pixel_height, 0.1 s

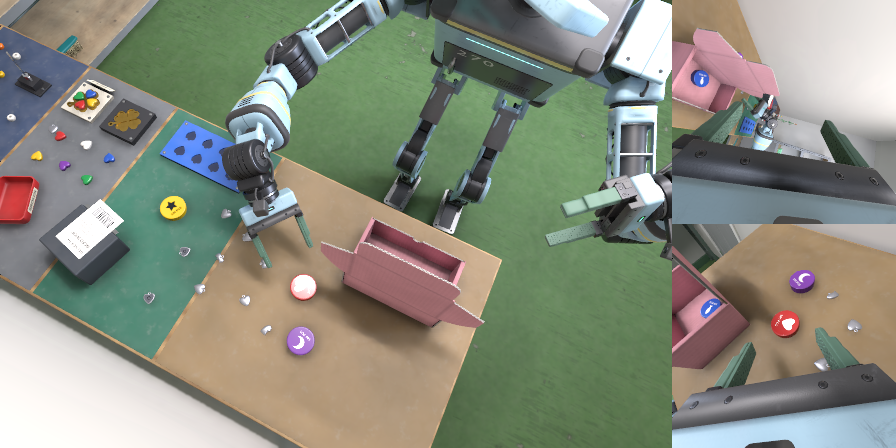R -56 928 331, 38 65 -66, -88 4 -47, 84. L 377 644 279, -94 25 -22, -26 -97 0, 110. Base. Camera 1003, 4 92 39, 100 -5 0

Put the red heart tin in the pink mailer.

R286257061494493501502 L562224359500500500500 B500500500
